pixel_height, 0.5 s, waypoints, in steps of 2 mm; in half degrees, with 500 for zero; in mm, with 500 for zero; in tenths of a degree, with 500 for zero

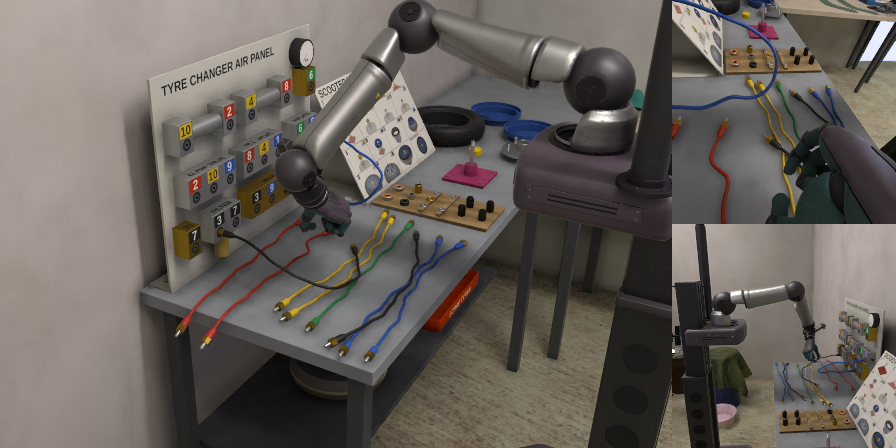R -29 715 1406, -26 90 35, 88 8 46, 11, tips 18 28 106, 18 65 107, 6 43 74, -10 40 66, -21 39 59. Base. Camera 1616, 0 45 89, 100 -1 0

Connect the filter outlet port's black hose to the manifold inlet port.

R353244416502542491501t500499501i500500500m500500500r500500500l500500499 B500500500
